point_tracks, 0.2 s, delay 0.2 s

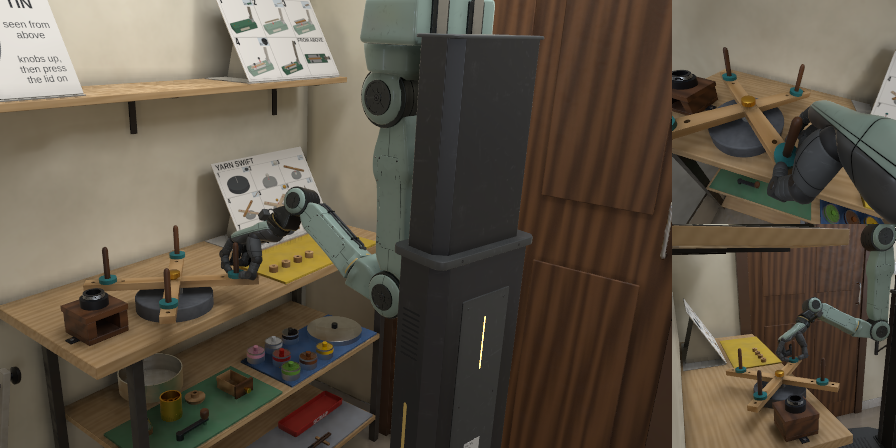R -255 134 1564, -31 95 -2, -73 -23 64, 20, tips 23 29 129, 23 83 131, 8 53 82, -14 49 72. Base. Camera 1504, 2 -95 -30
0: (248.7, 230.7, 1.567)
1: (238.9, 278.2, 1.551)
2: (228.9, 273.7, 1.577)
3: (0.023, 0.029, 0.129)
4: (0.023, 0.083, 0.131)
5: (0.008, 0.053, 0.082)
6: (-0.014, 0.049, 0.072)
base: (0.000, 0.000, 0.000)

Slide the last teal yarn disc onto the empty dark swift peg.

0: (248.7, 230.7, 1.567)
1: (239.3, 278.4, 1.550)
2: (228.5, 273.5, 1.578)
3: (0.023, 0.026, 0.129)
4: (0.023, 0.085, 0.131)
5: (0.008, 0.053, 0.081)
